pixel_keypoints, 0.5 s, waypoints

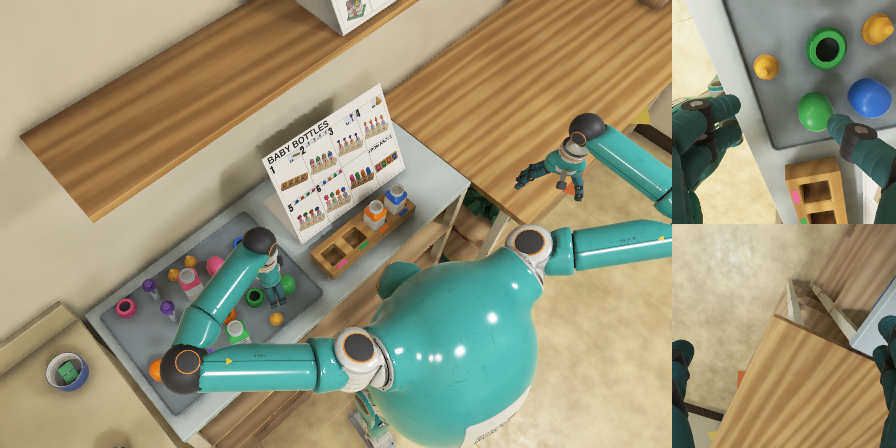R 536 -88 1406, -2 49 87, -95 -27 13, 126, tips 0 -75 146, 12 74 147, -12 74 147. L -164 158 1394, -1 50 87, -43 -78 44, 61, tips 0 40 145, 12 -38 147, -12 -39 147. Base. Camera 1453, 2 -49 -87

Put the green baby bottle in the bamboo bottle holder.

R728405500739458500681435500 L389617475392621478402669474t500500500i500500500m500500500 B500500500
